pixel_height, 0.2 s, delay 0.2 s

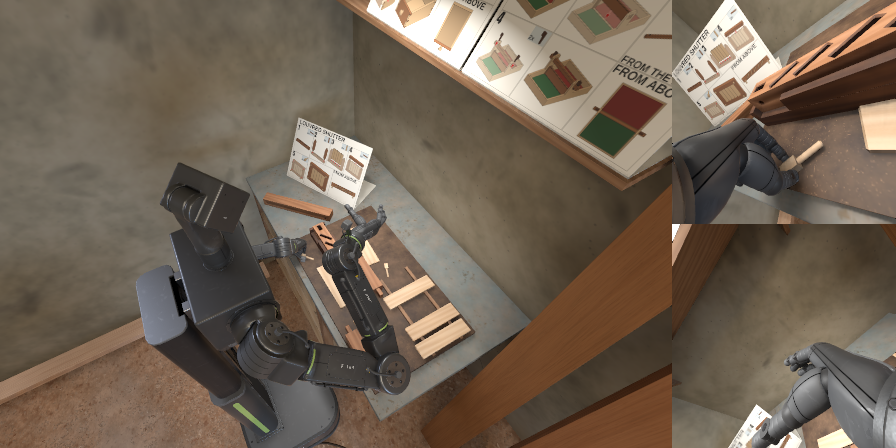R 39 769 668, -15 7 99, 96 26 13, 81, tips 13 -10 103, 18 89 104, 3 90 105, -11 90 102, -24 88 86. L -208 1246 834, 0 100 0, -37 0 -93, 3, tips 13 -28 104, 13 -50 106, 6 -38 53, -9 -36 47, -18 -35 43. Base. Camera 1278, -4 78 62, 100 5 0

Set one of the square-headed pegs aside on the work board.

R363207510500500500500 L302254031500500500497t500497499i500504499m500500500r500500500l500500500 B500500500
